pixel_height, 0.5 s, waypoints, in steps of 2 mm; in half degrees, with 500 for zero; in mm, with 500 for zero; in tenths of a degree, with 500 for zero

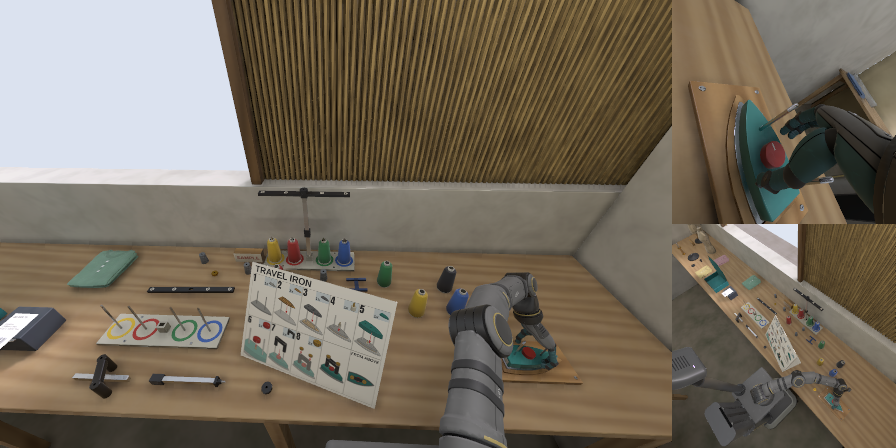R 563 729 371, 0 100 0, 50 0 -87, 60, tips 13 4 104, 18 74 105, 3 80 105. Base. Camera 1574, 0 59 81, 100 0 0

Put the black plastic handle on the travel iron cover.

R532347429500500500482t499507500i500493500m500488500 B500500500
